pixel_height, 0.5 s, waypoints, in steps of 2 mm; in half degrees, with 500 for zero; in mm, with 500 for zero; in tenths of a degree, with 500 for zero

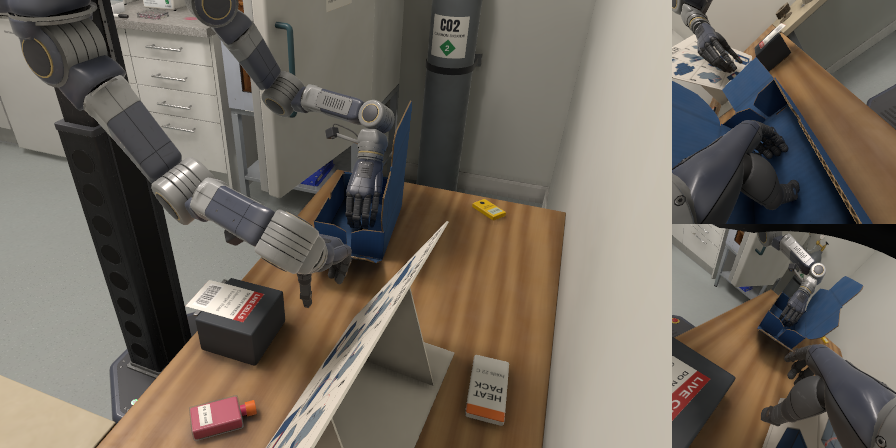R -35 605 716, 4 99 13, 35 -13 93, 69, tips 21 10 127, 21 107 124, 3 81 124, -12 72 121, -22 53 103. L 47 691 1065, 1 100 0, 28 0 96, 45, tips 15 -18 123, 20 -76 124, 4 -78 124, -13 -81 121, -28 -84 110. Base. Camera 1507, 0 56 83, 100 1 0

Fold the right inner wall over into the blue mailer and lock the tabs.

R319284451500500500527t494478496i500499500m500526500r500534500l494551499 L356221400500501501506t500504501i500497501m500498501r500500500 B500500500
